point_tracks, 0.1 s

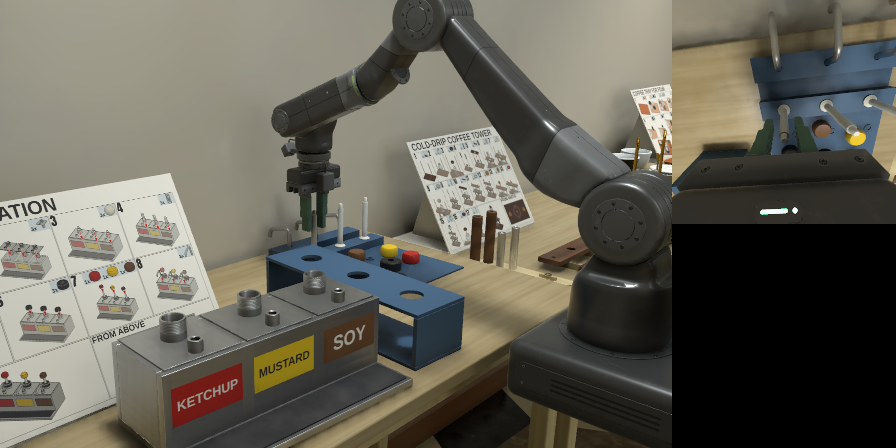R -46 -1 1498, -1 96 28, 71 -19 68, 30. Base. Camera 503, 1 -96 -28
0: (312.9, 166.0, 1.464)
1: (304.2, 224.8, 1.481)
2: (321.6, 220.3, 1.514)
base: (0.000, 0.000, 0.000)

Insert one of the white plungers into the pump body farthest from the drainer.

0: (312.8, 165.7, 1.464)
1: (308.0, 223.5, 1.488)
2: (317.7, 221.0, 1.507)
